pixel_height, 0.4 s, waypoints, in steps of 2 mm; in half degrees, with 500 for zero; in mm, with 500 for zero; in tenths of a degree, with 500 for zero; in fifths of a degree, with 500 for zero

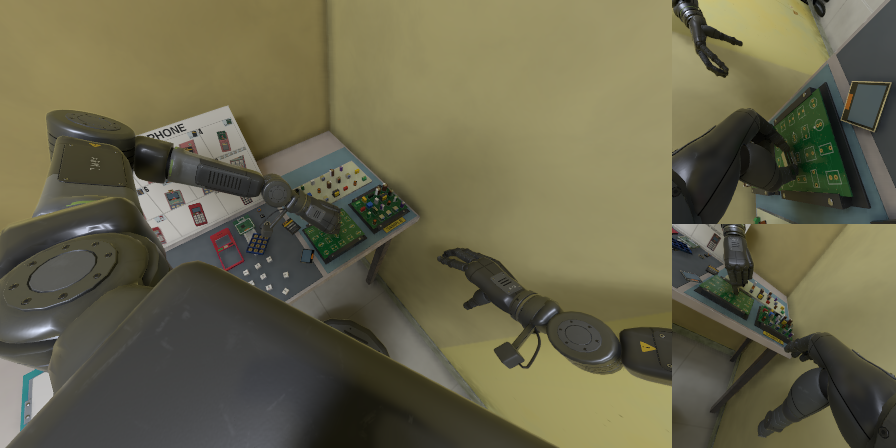R 278 518 167, -12 95 27, -37 -30 88, 96, tips 15 -12 123, 21 106 124, 4 106 125, -13 107 122, -28 104 102. L -13 586 362, 30 87 40, -82 1 58, 10, tips 16 -28 125, 15 -62 126, 7 -45 62, -10 -42 56, -22 -42 51. Base. Head 26 57. Camera 1423, 0 85 53, 100 0 0

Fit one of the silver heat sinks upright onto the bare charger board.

L332225419500500500505t500504500i500497500m500500500r500500500l501501501 B500500500
